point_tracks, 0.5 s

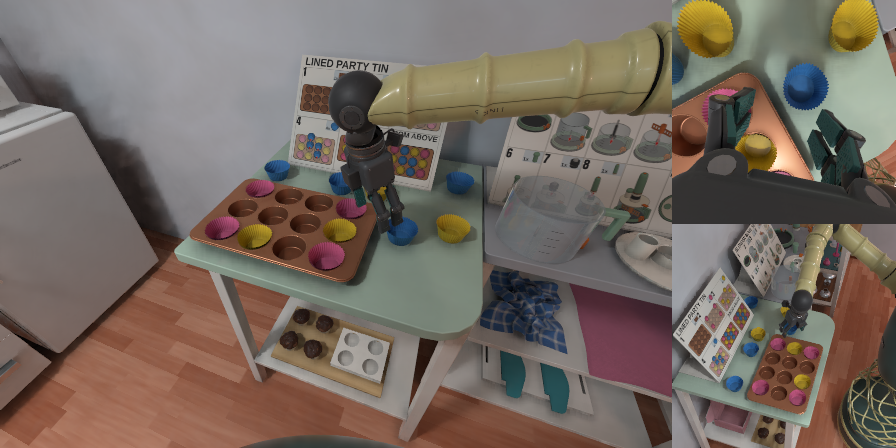R 85 -29 616, 23 65 72, 43 60 -67, 79. Head 9 41. Camera 1266, 0 -75 -66
0: (367.9, 161.6, 0.529)
1: (364.6, 195.5, 0.649)
2: (390.5, 223.1, 0.582)
head: (0.162, 0.720)

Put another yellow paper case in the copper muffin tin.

0: (434.9, 158.9, 0.536)
1: (419.6, 193.0, 0.656)
2: (451.4, 219.9, 0.589)
